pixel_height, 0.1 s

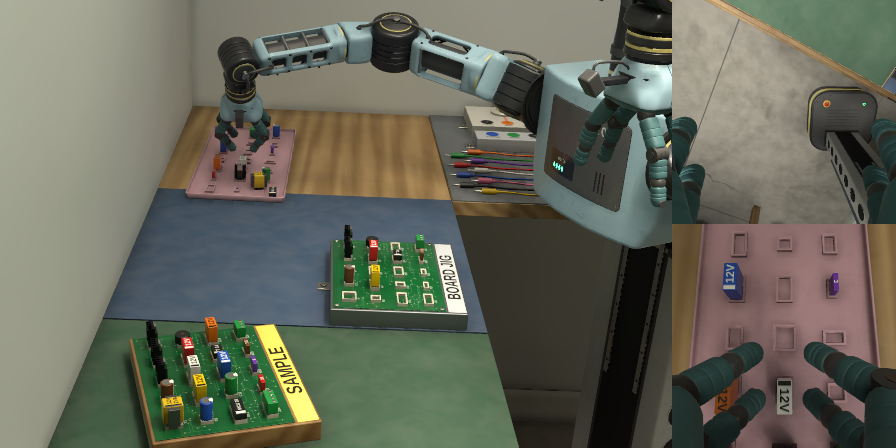R -157 689 1963, 1 87 49, 100 0 -1, 26, tips 19 -21 131, 19 21 131, -19 21 131, -19 -21 131. L 355 400 1084, 0 100 0, -44 0 90, 112, tips 19 66 131, 19 -66 131, -19 -66 131, -19 66 131. Base. Camera 755, 2 40 91, 100 -5 0

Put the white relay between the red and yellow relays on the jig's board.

R243145053500500500491t500504500i500496499m500495499r500505499 L630171355 B500500500
